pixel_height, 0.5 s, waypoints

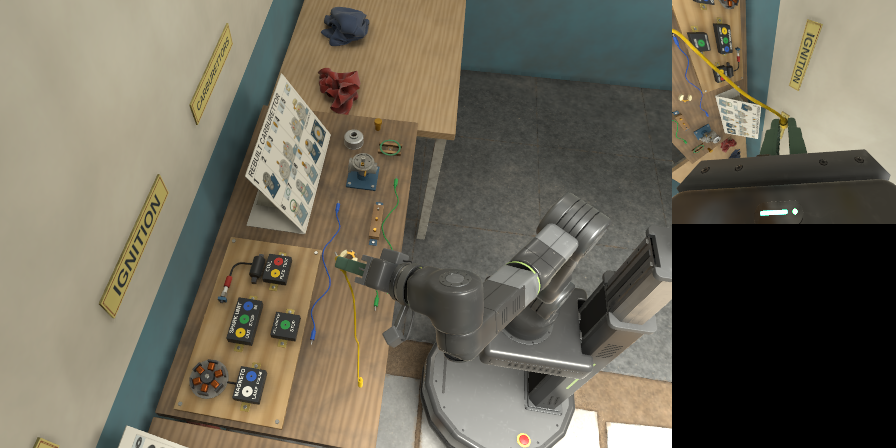R -3 827 448, -73 45 52, -61 -77 -18, 11. Base. Camera 1420, -2 84 54, 100 3 0

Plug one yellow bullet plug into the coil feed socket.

R345264592501500499489 B500500500
